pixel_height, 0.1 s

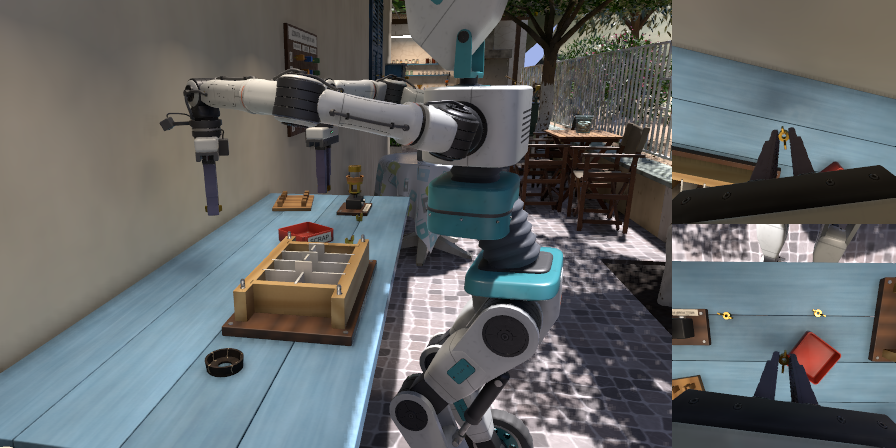R -36 271 1363, 0 100 0, -32 0 -95, 18. L -286 271 1132, 1 100 0, -18 0 98, 18. Base. Camera 403, 0 26 96, 100 1 0

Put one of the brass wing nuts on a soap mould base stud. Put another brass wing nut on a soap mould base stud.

R323187132500500500483 L206209132499489501483 B500500500
